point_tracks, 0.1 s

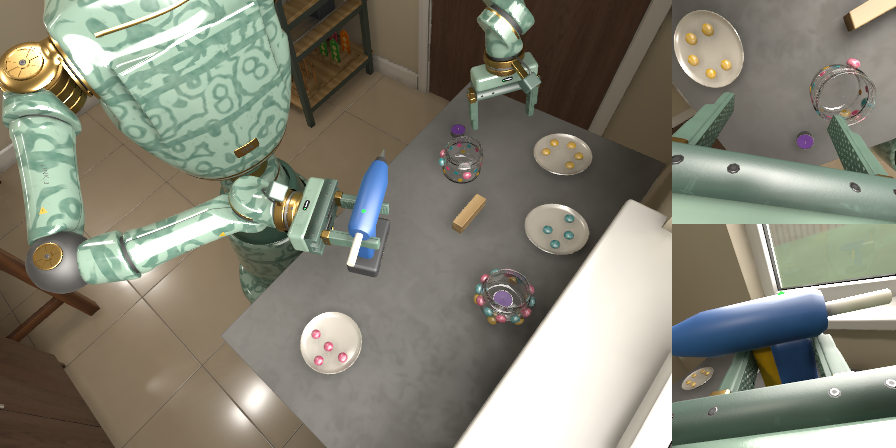R 60 1 635, 95 16 -27, -28 84 -47, 50. L 344 -225 885, 27 58 77, -96 22 17, 100. Base. Camera 1625, -16 -51 -84
0: (300.6, 211.6, 0.668)
1: (380.6, 204.4, 0.652)
2: (369.6, 244.2, 0.619)
10: (502.5, 64.7, 0.793)
11: (471.4, 122.3, 0.896)
12: (530.8, 107.0, 0.875)
base: (0.000, 0.000, 0.000)

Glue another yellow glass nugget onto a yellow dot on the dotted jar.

0: (300.6, 211.3, 0.668)
1: (380.5, 204.6, 0.651)
2: (369.8, 243.4, 0.619)
10: (524.8, 40.0, 0.788)
11: (500.3, 105.8, 0.882)
12: (558.4, 80.6, 0.862)
